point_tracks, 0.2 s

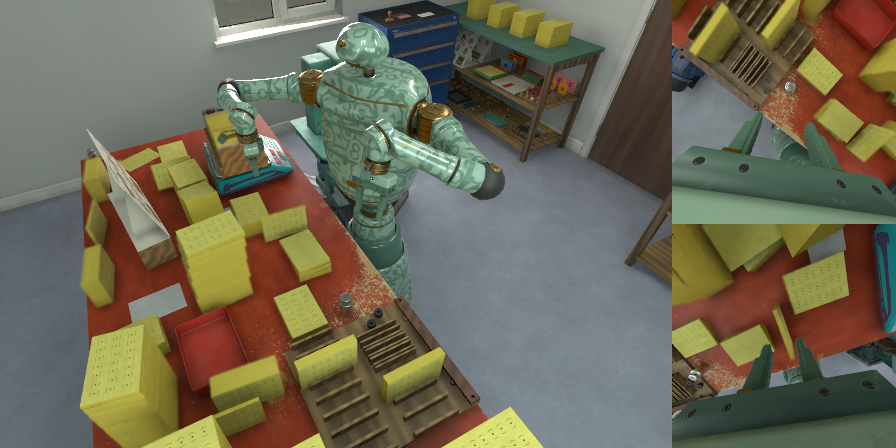R -284 -191 1440, 5 73 68, -28 -64 71, 32. L 91 -38 1132, -11 85 52, -80 -38 46, 58. Base. Camera 1156, -4 -73 -68
0: (247.6, 139.0, 1.358)
1: (255.3, 172.9, 1.421)
2: (253.1, 164.7, 1.458)
10: (374.7, 169.5, 1.070)
11: (356.2, 204.2, 1.150)
12: (379.9, 214.6, 1.113)
base: (0.000, 0.000, 0.000)

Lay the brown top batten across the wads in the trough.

0: (248.0, 138.9, 1.357)
1: (255.6, 172.8, 1.420)
2: (253.4, 164.6, 1.458)
10: (375.3, 169.5, 1.070)
11: (356.7, 204.2, 1.150)
12: (380.4, 214.7, 1.113)
base: (0.012, 0.049, 0.114)
